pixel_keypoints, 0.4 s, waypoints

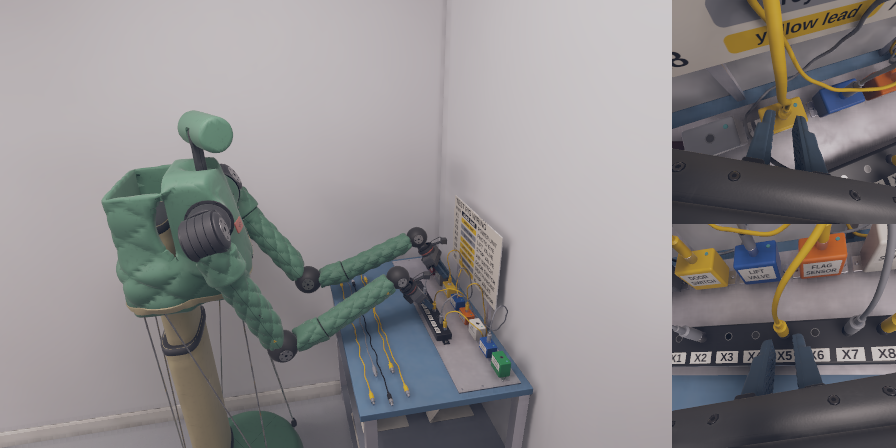R 372 323 1748, 66 57 49, 30 40 -87, 21. L 474 216 1882, 62 77 16, -38 47 -80, 21. Base. Camera 1135, -7 -90 -42

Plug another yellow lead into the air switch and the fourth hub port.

R559599499581611489585618487 L578542491599567501601555496
